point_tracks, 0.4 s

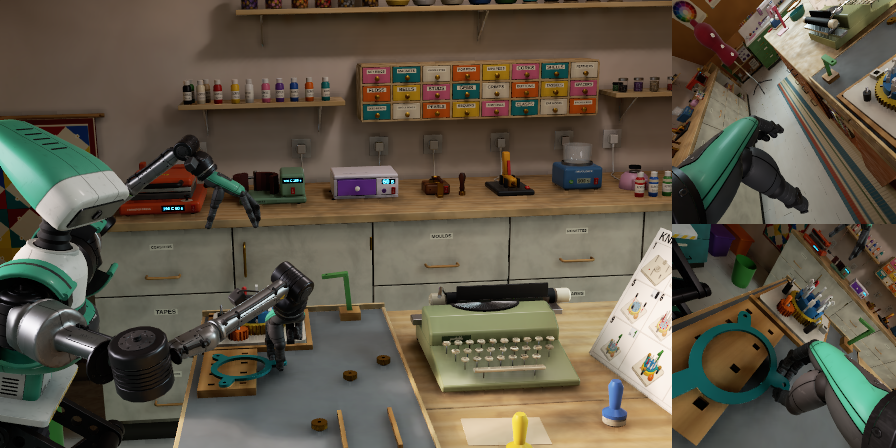R -115 274 1726, 2 97 23, -23 -22 95, 15, tips 15 32 124, 24 62 125, 5 62 125, -10 40 58, -21 40 53. L -263 -1 2188, 2 97 22, -100 4 -7, 96, tips 15 12 123, 21 -106 124, 4 -106 125, -13 -107 122, -28 -104 102. Base. Camera 701, -2 -97 -23
0: (275.3, 302.9, 1.698)
1: (279.1, 363.3, 1.710)
2: (276.1, 356.8, 1.743)
3: (0.015, 0.032, 0.124)
4: (0.024, 0.062, 0.125)
5: (0.005, 0.062, 0.125)
6: (-0.010, 0.040, 0.058)
7: (-0.021, 0.040, 0.053)
10: (228.9, 175.9, 2.161)
11: (208.1, 223.5, 2.184)
12: (254.2, 221.8, 2.192)
13: (0.015, 0.012, 0.123)
14: (0.021, -0.106, 0.124)
15: (0.004, -0.106, 0.125)
16: (-0.013, -0.107, 0.122)
17: (-0.028, -0.104, 0.102)
base: (0.000, 0.000, 0.000)

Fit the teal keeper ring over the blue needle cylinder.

0: (274.0, 271.6, 1.687)
1: (277.1, 331.4, 1.705)
2: (275.6, 328.1, 1.724)
3: (0.017, 0.057, 0.114)
4: (0.021, 0.049, 0.120)
5: (0.006, 0.049, 0.119)
6: (-0.010, 0.041, 0.057)
7: (-0.021, 0.041, 0.051)
